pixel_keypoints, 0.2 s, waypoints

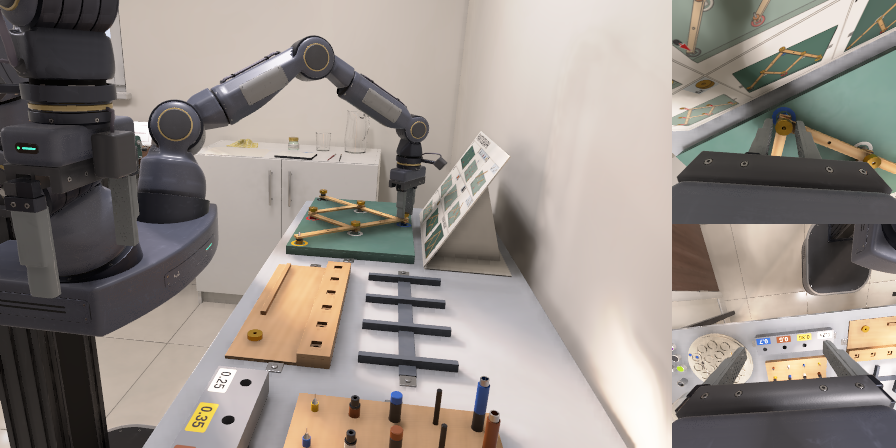R -225 28 445, -4 95 31, 14 -30 94, 110. L 185 -33 1307, -4 95 31, -62 22 -75, 32. Base. Camera 430, 4 -95 -31

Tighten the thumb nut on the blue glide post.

R239346500 L571415500565481509569479491 B500500500
